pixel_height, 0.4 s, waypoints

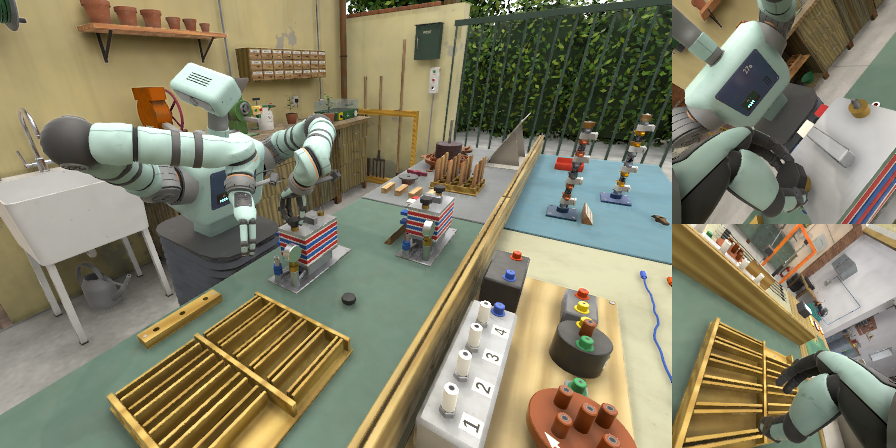R -199 331 585, -12 99 -8, 28 -5 -96, 38, tips 12 14 104, 20 64 105, 5 65 105. L -124 360 775, 0 100 0, 76 0 -66, 28, tips 13 -18 104, 20 -58 105, 4 -60 105. Base. Camera 537, -1 44 90, 100 3 0

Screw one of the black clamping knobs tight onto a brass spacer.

R246245206500500500499t500500500i500501500m500499500 L293218179500500500503t500501500i500499500m500499500 B500500500
